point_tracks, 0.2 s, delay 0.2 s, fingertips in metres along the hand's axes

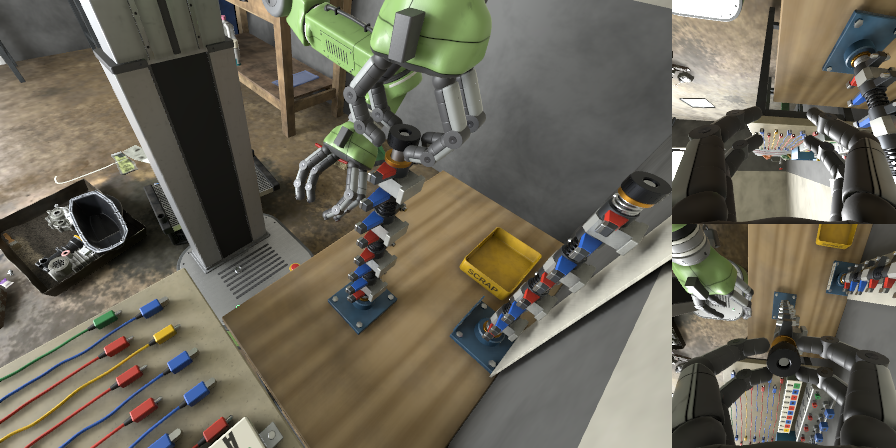R 73 -87 343, -6 66 75, 77 51 -39, 26, tips 18 -21 130, 18 21 131, -18 20 131, -18 -21 131. L -28 -37 557, -49 85 21, 74 53 -41, 50, tips 19 33 147, 18 -33 147, -18 -33 147, -18 33 147. Base. Camera 1285, 5 -66 -75
0: (431.9, 21.5, 0.254)
1: (383.3, 137.2, 0.352)
2: (418.5, 154.0, 0.334)
3 thumb: (0.018, -0.021, 0.130)
4 index: (0.018, 0.021, 0.131)
5 middle: (-0.018, 0.020, 0.131)
6 ring: (-0.018, -0.021, 0.131)
10: (352.7, 142.7, 0.532)
11: (333.7, 212.4, 0.543)
12: (305.9, 193.0, 0.571)
13 thumb: (0.019, 0.033, 0.147)
14 index: (0.018, -0.033, 0.147)
15 middle: (-0.018, -0.033, 0.147)
16 ring: (-0.018, 0.033, 0.147)
base: (0.000, 0.000, 0.000)

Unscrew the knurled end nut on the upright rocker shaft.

0: (432.0, 19.5, 0.253)
1: (399.3, 133.0, 0.358)
2: (402.4, 156.5, 0.327)
10: (352.6, 142.7, 0.532)
11: (333.6, 212.3, 0.543)
12: (305.9, 193.0, 0.571)
